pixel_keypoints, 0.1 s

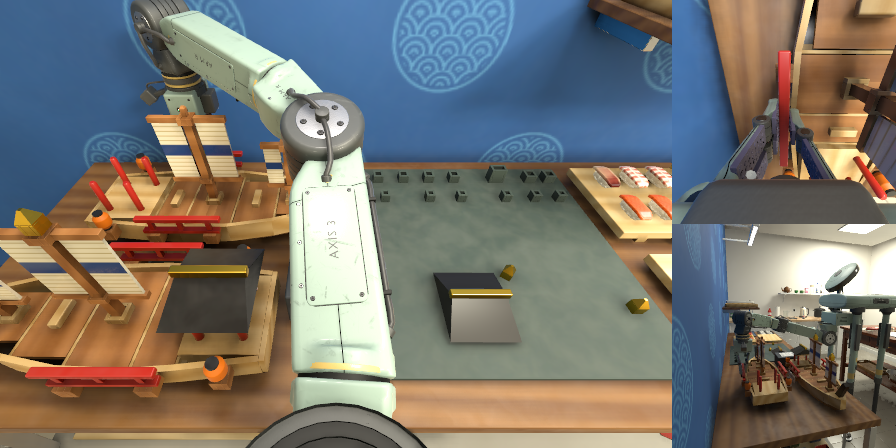R -274 -151 686, -1 68 73, 0 73 -68, 10. Base. Head 0 46. Camera 490, 0 -70 -72

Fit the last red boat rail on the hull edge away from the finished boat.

R355316506374392500371401511
